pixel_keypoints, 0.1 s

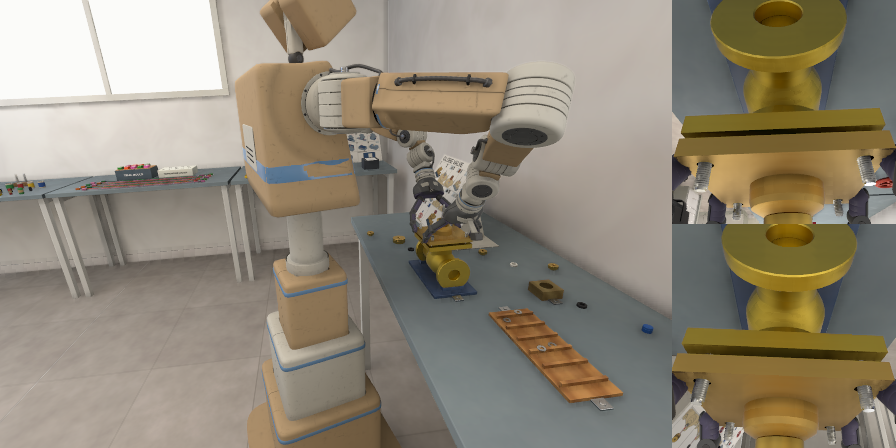R 305 35 916, -2 55 84, -99 9 -9, 113, tips 0 -66 147, 0 64 147. L 295 5 1003, 11 94 -32, 99 -9 9, 113, tips 0 66 146, 0 -64 147. Base. Camera 504, -5 -94 -34

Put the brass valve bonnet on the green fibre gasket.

R626481502631516501589523502t500532502i500450497 L590448501617500501578505502t500467502i500549497 B500500500
